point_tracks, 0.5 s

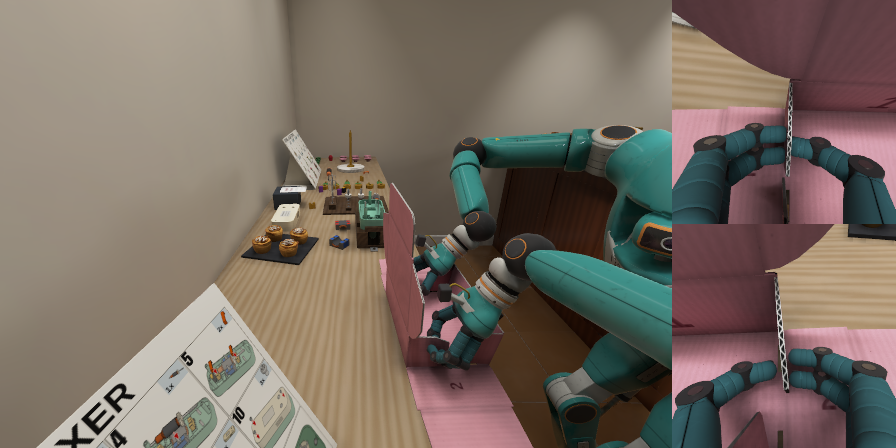R 174 163 775, -69 67 26, -3 -39 92, 11, tips 0 -16 129, 12 12 131, -12 12 130. L 175 233 549, -52 78 36, 1 -41 91, 0, tips 0 11 129, 12 -4 130, -12 -4 130. Base. Camera 479, -3 -92 -40
0: (440.0, 256.6, 0.743)
1: (404.6, 290.5, 0.761)
2: (401.7, 283.4, 0.789)
3: (0.000, -0.016, 0.129)
4: (0.012, 0.012, 0.131)
5: (-0.012, 0.012, 0.130)
10: (477.4, 306.7, 0.506)
11: (430.5, 347.6, 0.558)
12: (433.6, 356.4, 0.540)
13: (0.000, 0.011, 0.129)
14: (0.012, -0.004, 0.130)
15: (-0.012, -0.004, 0.130)
base: (0.000, 0.000, 0.000)

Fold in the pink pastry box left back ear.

0: (435.7, 259.2, 0.744)
1: (399.7, 292.7, 0.760)
2: (396.7, 284.1, 0.793)
3: (0.000, -0.017, 0.129)
4: (0.012, 0.016, 0.130)
5: (-0.012, 0.017, 0.131)
10: (476.0, 309.1, 0.507)
11: (430.0, 350.1, 0.559)
12: (433.1, 359.0, 0.541)
13: (0.000, 0.000, 0.124)
14: (0.012, 0.004, 0.125)
15: (-0.012, 0.009, 0.119)
